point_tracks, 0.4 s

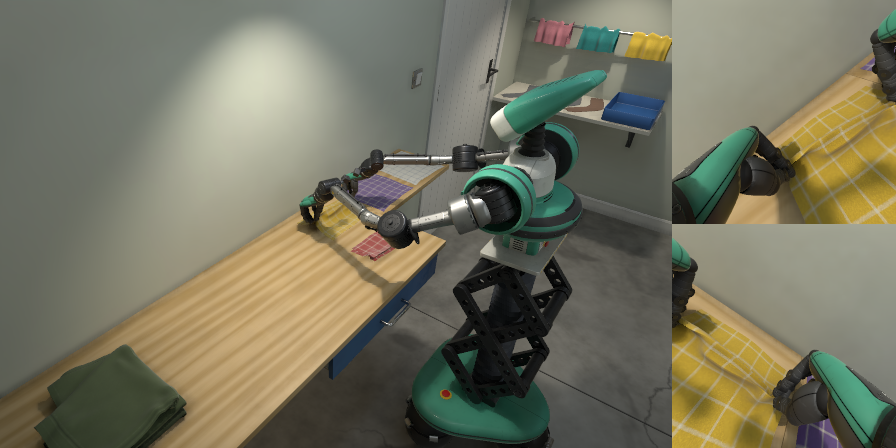R 54 -106 1985, -6 87 50, -78 -35 52, 0, tips 16 38 124, 22 50 126, 8 50 125, -12 46 121, -28 49 110. L -77 -22 1862, 5 80 60, 72 39 -57, 0, tips 12 -48 122, 21 -43 123, 4 -55 125, -13 -47 122, -27 -49 110. Base. Camera 1924, 1 -83 -56
0: (350.2, 170.1, 1.926)
1: (350.1, 197.9, 1.980)
2: (346.2, 196.4, 1.991)
3: (0.016, 0.038, 0.124)
4: (0.022, 0.050, 0.126)
5: (0.008, 0.050, 0.125)
6: (-0.012, 0.046, 0.121)
7: (-0.028, 0.049, 0.110)
10: (312.5, 191.0, 1.790)
11: (316.6, 218.3, 1.856)
12: (313.0, 216.3, 1.867)
13: (0.012, -0.048, 0.122)
14: (0.021, -0.043, 0.123)
15: (0.004, -0.055, 0.125)
16: (-0.013, -0.047, 0.122)
17: (-0.027, -0.049, 0.110)
base: (0.000, 0.000, 0.000)

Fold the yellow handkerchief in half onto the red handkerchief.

0: (350.6, 162.8, 1.907)
1: (350.5, 191.1, 1.962)
2: (346.6, 189.5, 1.972)
3: (0.020, 0.077, 0.103)
4: (0.018, 0.026, 0.113)
5: (0.005, 0.040, 0.119)
6: (-0.013, 0.047, 0.122)
7: (-0.028, 0.050, 0.110)
10: (312.2, 183.2, 1.771)
11: (316.6, 210.9, 1.837)
12: (312.9, 209.0, 1.849)
13: (0.021, -0.081, 0.101)
14: (0.018, -0.026, 0.114)
15: (0.004, -0.043, 0.120)
16: (-0.013, -0.048, 0.121)
